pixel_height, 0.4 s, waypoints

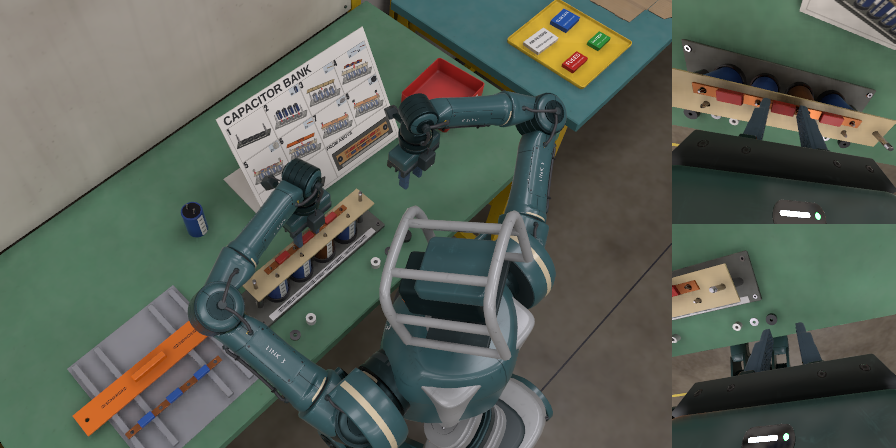R 144 1223 867, 1 100 0, 70 -1 71, 33. L -83 1280 757, -1 100 -1, 71 1 71, 38. Base. Camera 1394, -1 85 52, 100 1 0

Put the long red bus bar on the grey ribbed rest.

L306234114500500500462 B500500500
